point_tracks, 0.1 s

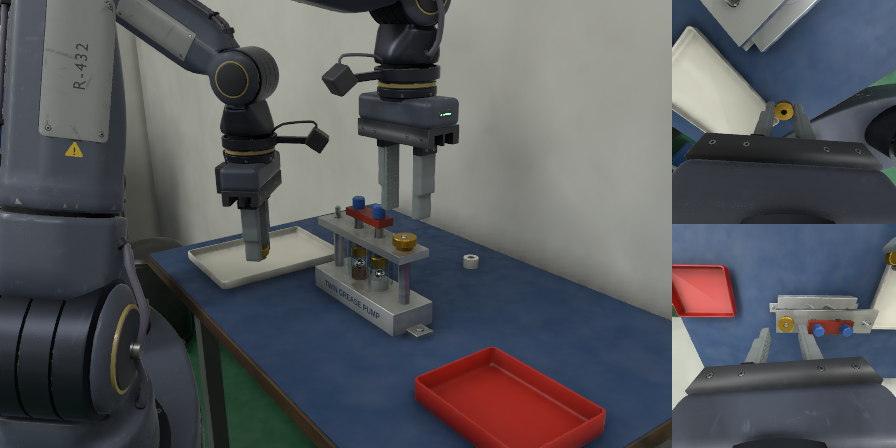R 79 -24 703, 2 95 32, -61 -24 75, 40. L -104 31 828, 3 94 33, -17 33 -93, 26. Base. Camera 367, -3 -94 -33
0: (405.8, 94.9, 0.664)
1: (423.5, 208.0, 0.680)
2: (386.5, 196.5, 0.725)
10: (250.3, 158.1, 0.788)
11: (251.8, 252.4, 0.806)
12: (261.8, 239.9, 0.849)
base: (0.000, 0.000, 0.000)

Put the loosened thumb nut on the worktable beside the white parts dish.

0: (405.0, 103.5, 0.671)
1: (420.5, 215.6, 0.686)
2: (388.8, 202.7, 0.735)
10: (249.4, 166.1, 0.791)
11: (248.8, 258.2, 0.814)
12: (262.4, 248.7, 0.846)
